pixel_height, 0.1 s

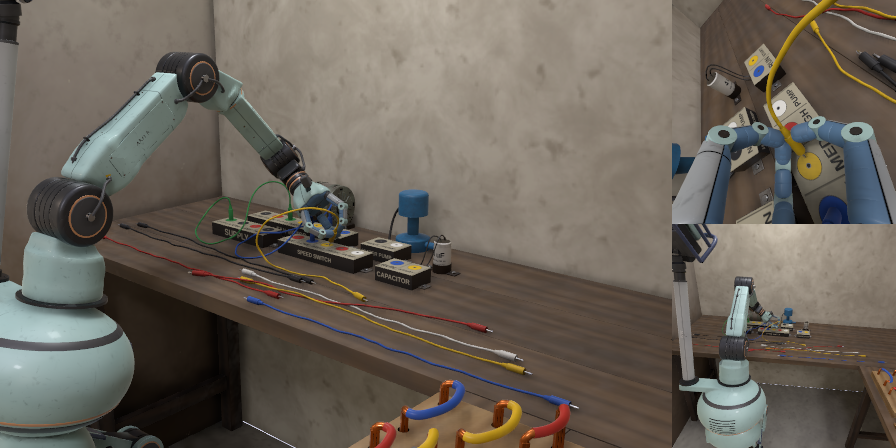R 2 495 1712, 55 60 -58, -67 73 11, 5, tips 0 -8 131, 16 8 131, -6 2 132. Base. Camera 560, 0 26 96, 100 1 0

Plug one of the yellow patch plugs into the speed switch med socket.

R338236061500500500495t500507495i487494492m513493489 B500500500
